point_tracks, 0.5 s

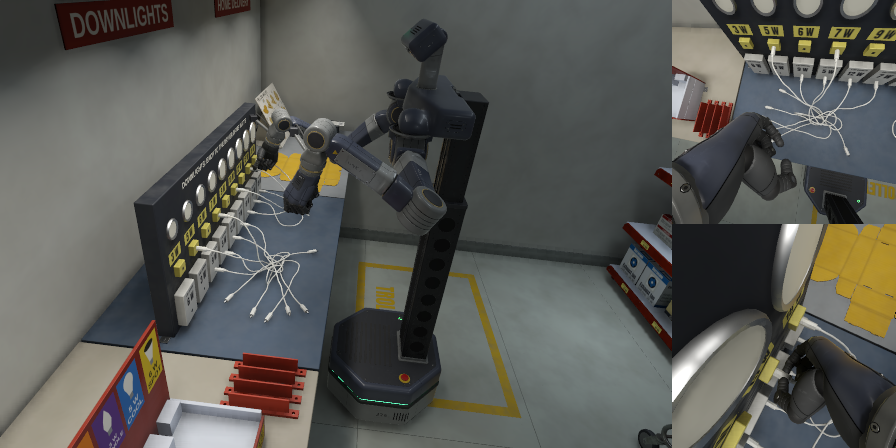R -320 -203 1628, -47 88 -7, -9 3 100, 0, tips 18 37 105, 18 58 108, 7 45 63, -11 43 56, -22 41 51. L -83 -51 1159, 24 48 84, 77 -62 13, 10, tips 17 -29 106, 18 -65 108, 6 -44 74, -10 -40 66, -21 -39 59. Base. Camera 850, 8 -86 -50
0: (268.0, 144.5, 1.637)
1: (252.9, 170.7, 1.618)
2: (253.5, 171.5, 1.638)
3: (0.018, 0.037, 0.105)
4: (0.018, 0.058, 0.108)
5: (0.007, 0.045, 0.063)
6: (-0.011, 0.043, 0.056)
7: (-0.022, 0.041, 0.051)
10: (290.7, 180.3, 1.058)
11: (309.4, 201.3, 1.161)
12: (300.9, 208.0, 1.157)
13: (0.017, -0.029, 0.106)
14: (0.018, -0.065, 0.108)
15: (0.006, -0.044, 0.074)
16: (-0.010, -0.040, 0.066)
17: (-0.021, -0.039, 0.059)
base: (0.000, 0.000, 0.000)

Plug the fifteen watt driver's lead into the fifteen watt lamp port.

0: (267.9, 144.4, 1.636)
1: (252.6, 170.5, 1.618)
2: (253.1, 171.3, 1.638)
3: (0.018, 0.035, 0.105)
4: (0.018, 0.059, 0.108)
10: (289.8, 182.2, 1.073)
11: (309.1, 204.1, 1.174)
12: (300.2, 210.3, 1.171)
14: (0.017, -0.066, 0.108)
